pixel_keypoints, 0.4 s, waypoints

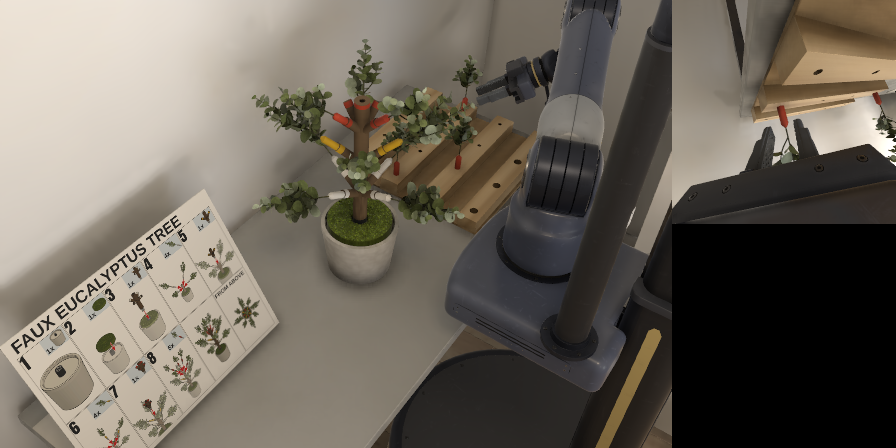R 347 -307 1850, -86 30 41, -9 70 -71, 30. Base. Camera 1173, -1 -71 -71

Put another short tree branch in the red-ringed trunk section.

R674288509627306509627325509 B500500500
